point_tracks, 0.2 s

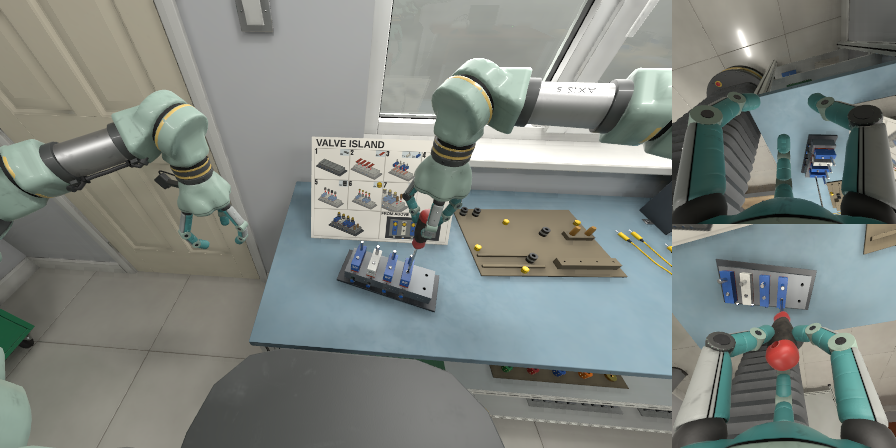R 181 -2 521, 1 70 71, 71 50 -50, 25, tips 0 -21 145, 17 9 145, -19 10 146. L -241 20 556, -1 70 72, -19 -71 68, 62, tips 0 39 147, 34 -19 146, -34 -20 146. Base. Head 5 46. Camera 1393, 0 -69 -72
0: (443.2, 171.5, 0.435)
1: (416.2, 216.6, 0.532)
2: (436.1, 227.9, 0.510)
3: (0.000, -0.021, 0.145)
4: (0.017, 0.009, 0.145)
5: (-0.019, 0.010, 0.146)
10: (201.0, 187.6, 0.469)
11: (223.4, 219.0, 0.584)
12: (219.2, 247.3, 0.528)
13: (0.000, 0.039, 0.147)
14: (0.034, -0.019, 0.146)
15: (-0.034, -0.020, 0.146)
base: (0.000, 0.000, 0.000)
head: (0.082, 0.798)

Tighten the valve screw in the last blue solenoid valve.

0: (443.0, 173.0, 0.436)
1: (422.4, 218.4, 0.532)
2: (428.9, 228.9, 0.511)
3: (-0.002, -0.001, 0.135)
4: (0.004, 0.000, 0.138)
5: (0.005, -0.010, 0.129)
10: (200.9, 187.6, 0.469)
11: (223.4, 218.9, 0.584)
12: (219.1, 247.4, 0.527)
